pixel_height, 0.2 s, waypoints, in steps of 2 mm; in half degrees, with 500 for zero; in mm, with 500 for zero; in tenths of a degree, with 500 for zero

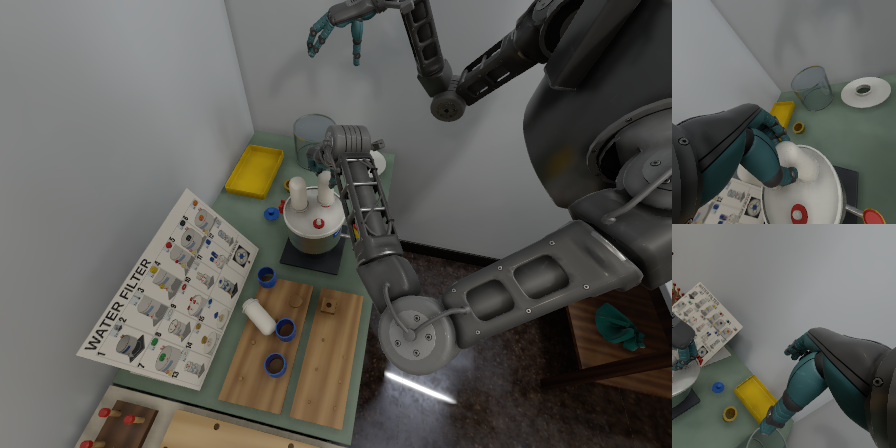R 10 385 774, -25 97 -5, -95 -25 -16, 96, tips 15 -12 123, 21 106 124, 4 106 125, -13 107 122. L -6 582 546, 0 100 -1, 51 -1 -86, 38, tips 16 -21 124, 24 -74 125, 6 -74 125, -10 -40 61. Base. Camera 1638, 3 82 57, 100 -3 0

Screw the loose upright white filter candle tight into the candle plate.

R334055627500500500500t500500500r500500500 L325176529501550499485t499491499i500506499m500506499r500499497 B500500500
